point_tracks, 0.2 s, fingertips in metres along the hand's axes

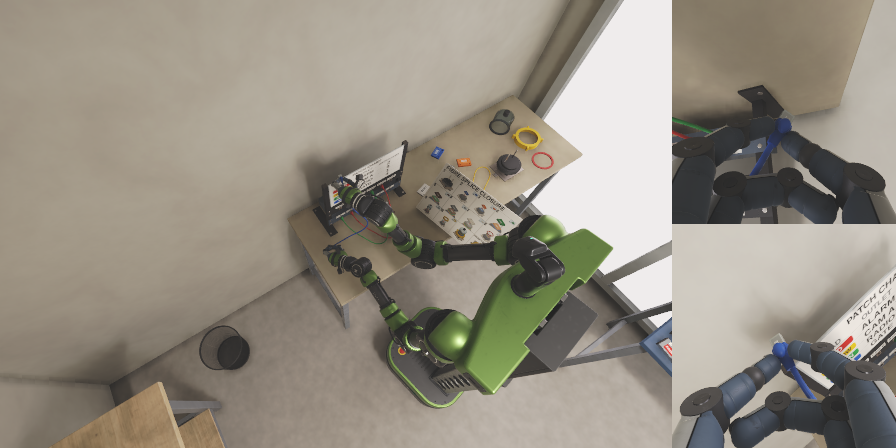R 21 -162 1393, -27 -51 82, 90 16 40, 0, tips 0 -11 146, 12 12 147, -12 -22 98. L -23 109 1730, -28 -39 88, -96 14 -25, 0, tips 0 7 144, 12 -16 146, -12 22 97. Base. Camera 2552, -5 -44 -89
0: (350.1, 194.7, 1.295)
1: (338.1, 180.4, 1.389)
2: (342.8, 181.5, 1.397)
3 thumb: (0.000, -0.011, 0.146)
4 index: (0.012, 0.012, 0.147)
5 middle: (-0.012, -0.022, 0.098)
10: (337.4, 257.5, 1.625)
11: (328.1, 246.1, 1.728)
12: (332.1, 245.4, 1.733)
13 thumb: (0.000, 0.007, 0.144)
14 index: (0.012, -0.016, 0.146)
15 middle: (-0.012, 0.022, 0.097)
base: (0.000, 0.000, 0.000)

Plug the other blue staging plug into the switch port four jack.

0: (354.0, 197.6, 1.320)
1: (341.1, 183.6, 1.413)
2: (345.7, 184.5, 1.422)
3 thumb: (0.000, -0.001, 0.142)
4 index: (0.012, -0.005, 0.140)
5 middle: (-0.012, -0.022, 0.097)
10: (337.9, 257.9, 1.621)
11: (327.8, 245.2, 1.719)
12: (331.8, 245.1, 1.726)
13 thumb: (0.000, -0.009, 0.136)
14 index: (0.012, 0.006, 0.137)
